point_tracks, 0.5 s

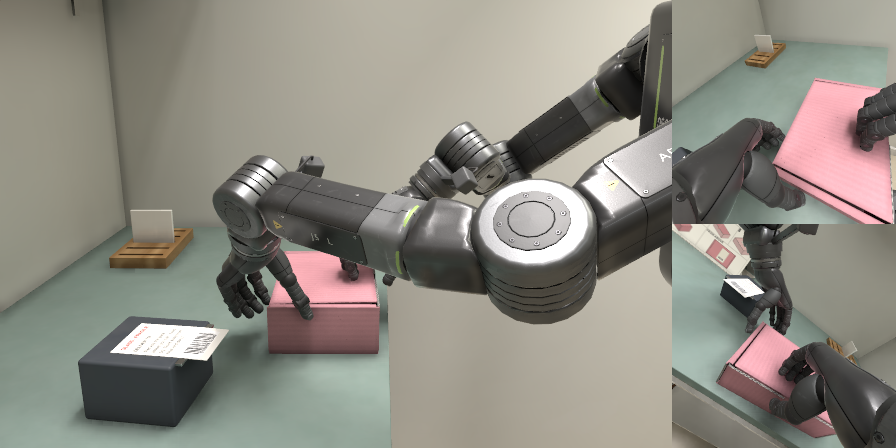R 52 73 885, -17 96 22, -99 -16 -4, 35, tips 15 21 125, 21 72 125, 4 71 125, -12 73 121, -27 75 109. L -74 112 827, 40 80 44, 69 6 -72, 80, tips 15 1 124, 21 -94 125, 4 -94 125, -12 -95 121, -27 -95 107. Base. Camera 1200, -1 -96 -28
0: (385.4, 193.5, 0.858)
1: (388.6, 275.5, 0.886)
2: (351.8, 269.5, 0.884)
3: (0.015, 0.021, 0.125)
4: (0.021, 0.072, 0.125)
5: (0.004, 0.071, 0.125)
6: (-0.012, 0.073, 0.121)
7: (-0.027, 0.075, 0.109)
10: (240.7, 234.8, 0.774)
11: (305.0, 310.0, 0.790)
12: (259.8, 298.7, 0.863)
13: (0.015, 0.001, 0.124)
14: (0.021, -0.094, 0.125)
15: (0.004, -0.094, 0.125)
16: (-0.012, -0.095, 0.121)
17: (-0.027, -0.095, 0.107)
base: (0.000, 0.000, 0.000)

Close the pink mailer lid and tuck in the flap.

0: (386.1, 194.2, 0.856)
1: (388.9, 275.9, 0.886)
2: (352.5, 269.9, 0.884)
3: (0.015, 0.022, 0.125)
4: (0.021, 0.073, 0.126)
5: (0.004, 0.071, 0.126)
6: (-0.012, 0.073, 0.122)
10: (241.0, 229.6, 0.767)
11: (304.8, 305.4, 0.788)
12: (257.8, 293.4, 0.858)
14: (0.021, -0.095, 0.125)
15: (0.004, -0.093, 0.125)
17: (-0.028, -0.096, 0.107)
